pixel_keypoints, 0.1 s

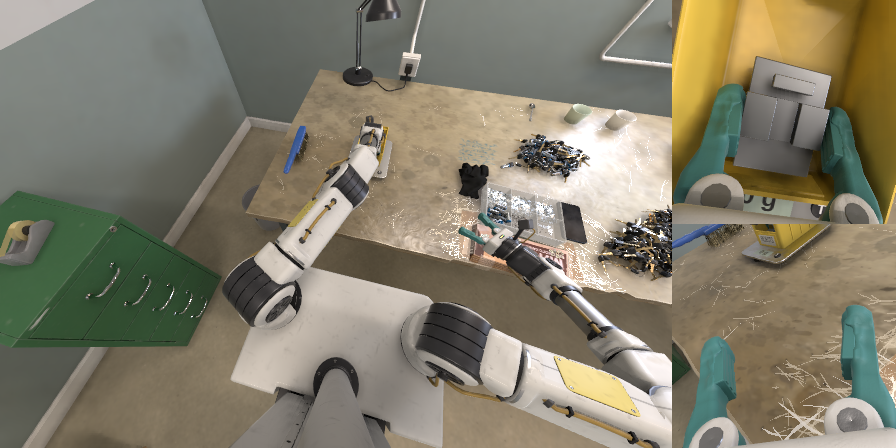R 406 1 663, -54 -63 56, 83 -48 27, 72. L 139 -299 911, 13 -5 99, 97 21 -12, 50. Camera 715, 0 -48 -88

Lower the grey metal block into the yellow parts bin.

R674541500624510500645488500 L534378514539393513526390511
